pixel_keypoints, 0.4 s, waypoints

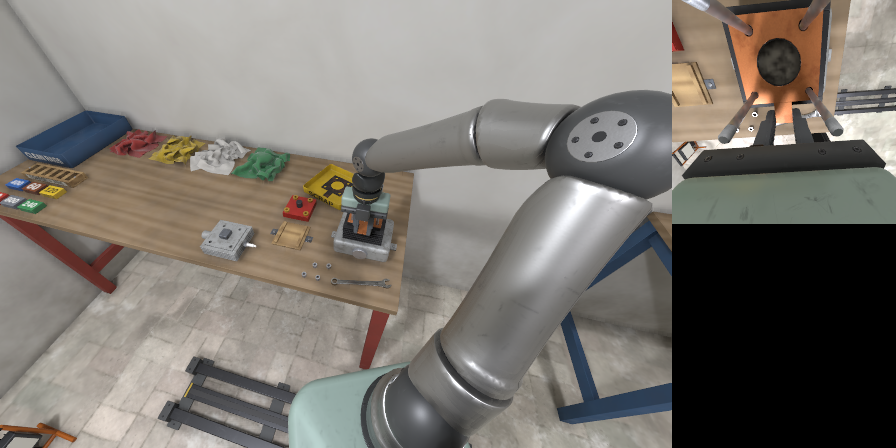R 72 13 710, 0 68 74, 97 19 -17, 24. Head -10 48. Camera 679, 0 -66 -75

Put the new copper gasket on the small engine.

R529456499516503501535509498 E499500
